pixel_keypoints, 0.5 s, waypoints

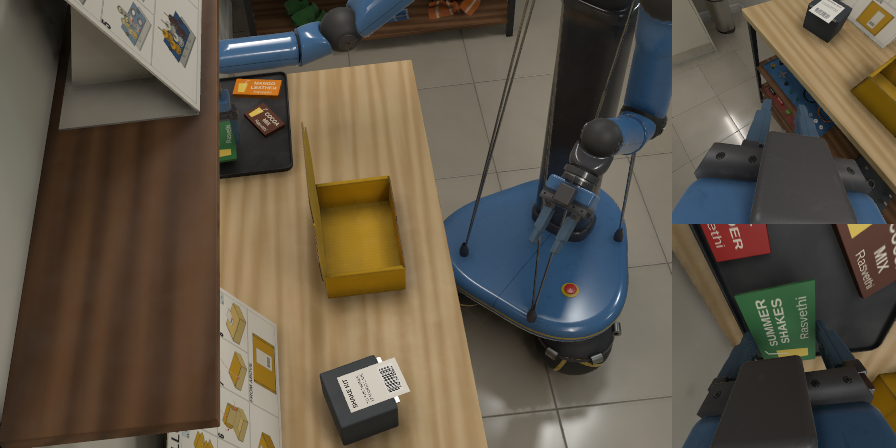R -277 -196 2150, 8 70 71, 99 -14 2, 85. L 399 35 1768, -45 89 9, -77 -44 45, 35. Base. Camera 1580, -8 -62 -78

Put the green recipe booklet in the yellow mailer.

R461277472428342459470352470 L737443500 B500500500
